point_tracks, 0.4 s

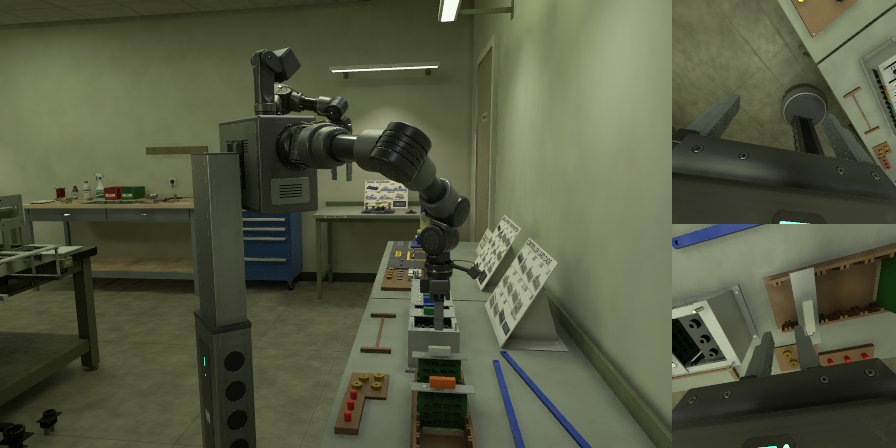R 250 240 1261, 2 99 15, -16 16 -97, 28. L 23 -191 2134, 2 99 15, 49 12 -86, 110. Base. Camera 605, -2 -99 -15
0: (438.1, 273.6, 1.242)
1: (437.2, 318.2, 1.284)
2: (437.9, 325.0, 1.237)
10: (340.0, 147.3, 2.116)
11: (348.7, 177.4, 2.078)
12: (332.9, 176.1, 2.190)
base: (0.000, 0.000, 0.000)

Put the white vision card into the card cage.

0: (439.1, 284.6, 1.206)
1: (438.1, 330.4, 1.247)
2: (439.0, 337.6, 1.200)
10: (340.1, 147.4, 2.117)
11: (348.7, 177.5, 2.078)
12: (332.9, 176.2, 2.190)
